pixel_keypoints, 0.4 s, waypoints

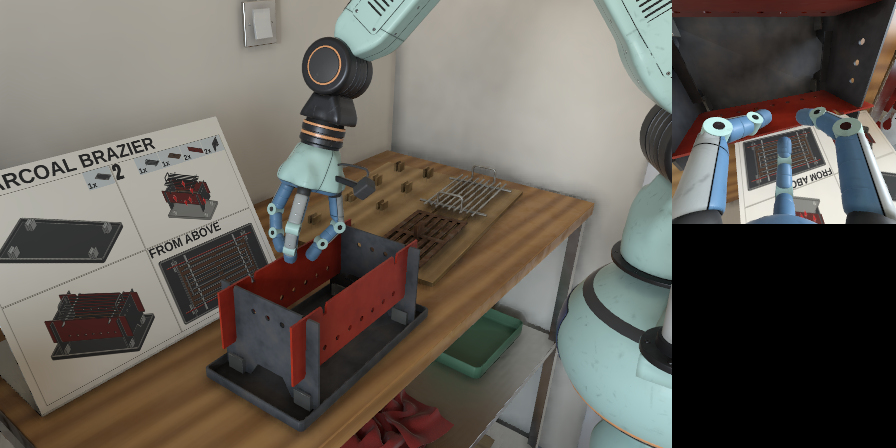R -57 35 825, -24 95 22, -91 -14 -39, 34, tips 0 -25 146, 22 12 147, -22 13 147. Base. Camera 525, 1 -90 -43

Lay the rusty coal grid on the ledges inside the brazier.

R498375500494498515457490512t500497500i503502500m497501500
